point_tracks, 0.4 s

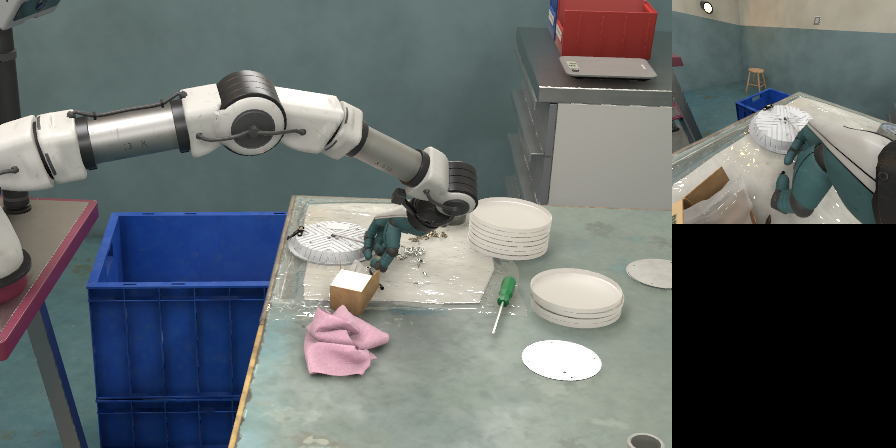R 59 73 1967, -44 87 24, -28 -39 88, 7, tips 17 30 106, 18 63 108, 6 43 74, -10 40 66. Camera 869, 2 -92 -40
0: (399.5, 205.0, 1.938)
1: (371.2, 267.8, 1.955)
2: (366.3, 261.2, 1.979)
3: (0.017, 0.030, 0.106)
4: (0.018, 0.063, 0.108)
5: (0.006, 0.043, 0.074)
6: (-0.010, 0.040, 0.066)

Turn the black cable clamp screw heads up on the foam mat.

0: (380.7, 194.2, 1.922)
1: (375.2, 260.2, 1.959)
2: (371.6, 255.4, 1.976)
3: (0.017, 0.035, 0.106)
4: (0.018, 0.055, 0.108)
